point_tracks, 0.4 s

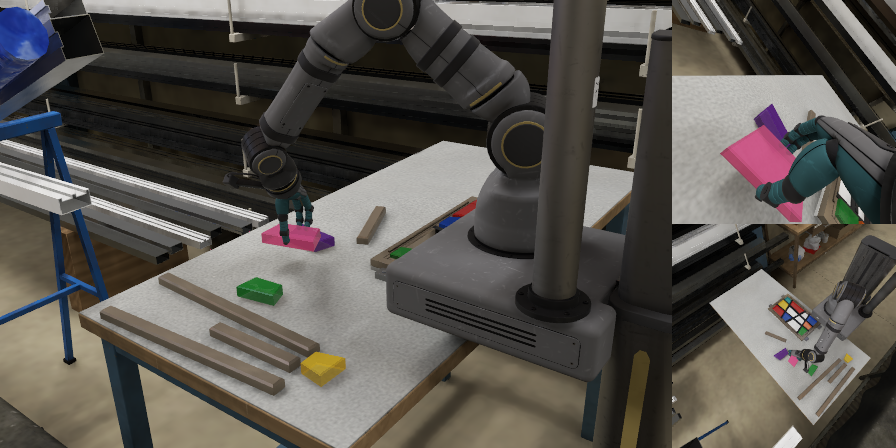R -77 13 1271, 4 92 39, 40 -37 84, 51, tips 13 7 105, 18 70 105, 3 71 105. Base. Camera 575, -4 -92 -39
0: (289.3, 168.9, 1.224)
1: (284.6, 237.7, 1.241)
2: (301.9, 223.1, 1.300)
3: (0.013, 0.007, 0.105)
4: (0.018, 0.070, 0.105)
5: (0.003, 0.071, 0.105)
base: (0.000, 0.000, 0.000)

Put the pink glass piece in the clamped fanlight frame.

0: (354.1, 163.3, 1.234)
1: (342.3, 226.9, 1.273)
2: (370.0, 221.7, 1.289)
3: (0.014, 0.021, 0.104)
4: (0.018, 0.062, 0.104)
5: (0.003, 0.066, 0.104)
